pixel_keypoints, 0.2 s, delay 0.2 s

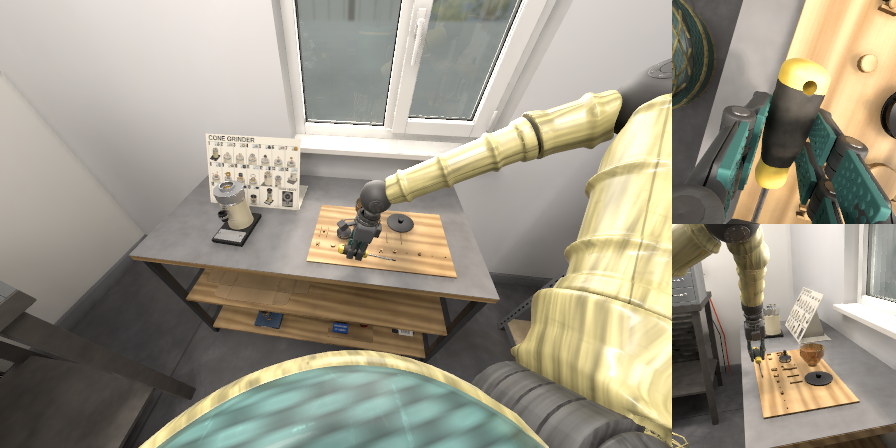R 64 87 749, -18 69 71, 9 -70 71, 32. Camera 666, 0 -71 -70

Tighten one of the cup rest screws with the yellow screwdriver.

R533490452511535440509519433
